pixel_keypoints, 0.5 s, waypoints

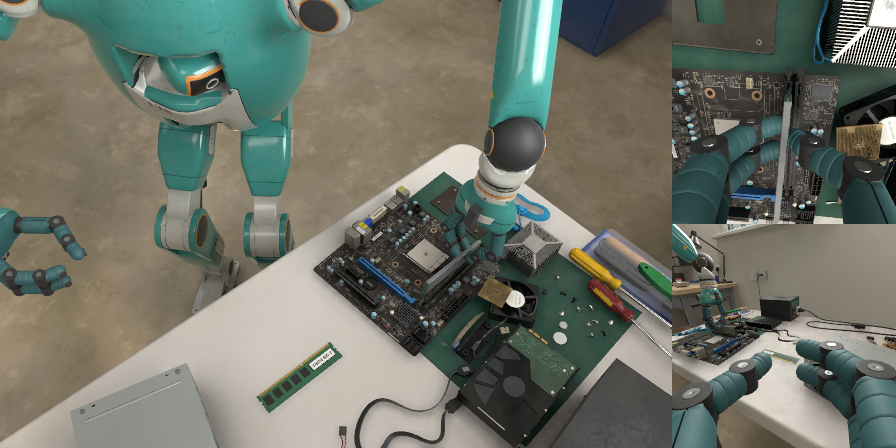R -345 50 784, 95 30 -12, -31 75 -59, 20, tips 0 -19 145, 12 18 146, -12 18 147. L 203 43 960, -9 61 78, 70 60 -39, 0, tips 0 9 145, 12 -7 146, -12 -8 146. Camera 835, 0 -61 -79

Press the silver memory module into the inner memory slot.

R150514500240537502220577498t500500500i500501500m500500500 L650467500634544502625533501t500479489i500520490m500516492
